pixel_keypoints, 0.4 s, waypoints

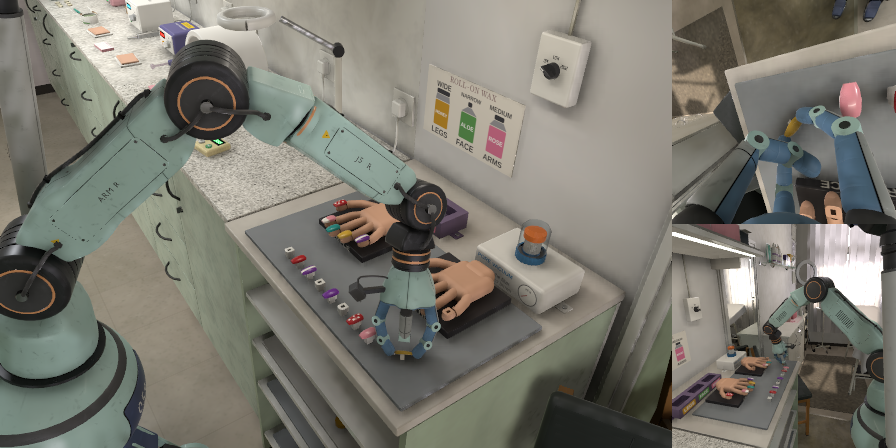R 111 210 927, -4 97 26, 16 -25 96, 36, tips 0 28 102, 22 12 147, -22 13 147. Base. Camera 1619, -1 -82 -58

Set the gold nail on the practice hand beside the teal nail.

R571582496566694504567676488t500500500i493500498m507499498 B500500500
